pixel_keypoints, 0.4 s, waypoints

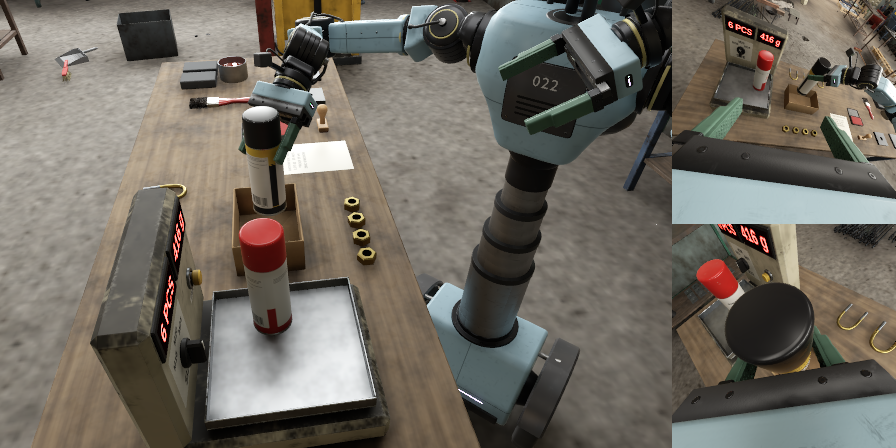R -132 -130 857, -37 92 -14, -88 -30 36, 65. L 243 -168 624, -86 36 36, -5 -76 65, 110. Camera 705, 0 -77 -64

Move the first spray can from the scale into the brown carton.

R443306544435398547402381542 L781239500
